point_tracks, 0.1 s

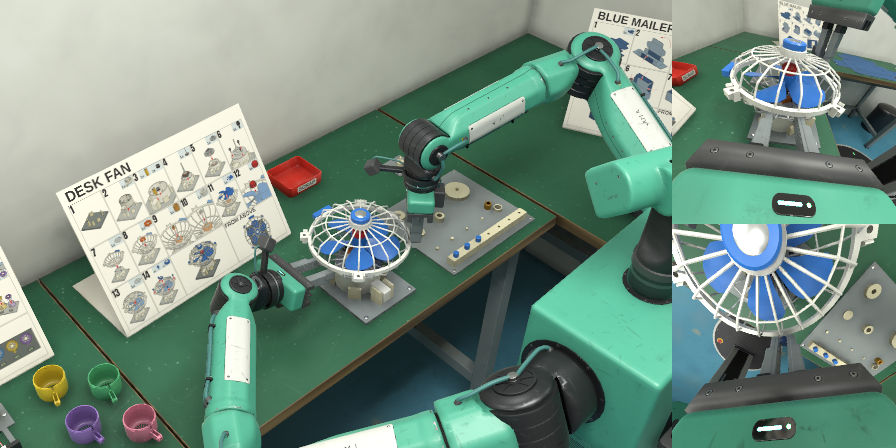R 153 18 1555, -1 76 65, 5 -65 76, 10. L -27 84 1531, 71 -22 67, 67 49 -55, 31. Base. Camera 1168, 1 -76 -65
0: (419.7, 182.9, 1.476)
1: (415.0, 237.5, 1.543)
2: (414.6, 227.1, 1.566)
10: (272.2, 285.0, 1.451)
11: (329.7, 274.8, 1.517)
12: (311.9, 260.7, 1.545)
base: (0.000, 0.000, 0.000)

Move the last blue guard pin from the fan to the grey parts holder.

0: (419.7, 181.3, 1.474)
1: (414.9, 234.3, 1.545)
2: (414.7, 227.3, 1.560)
10: (272.5, 284.9, 1.451)
11: (324.5, 270.4, 1.525)
12: (317.3, 264.7, 1.537)
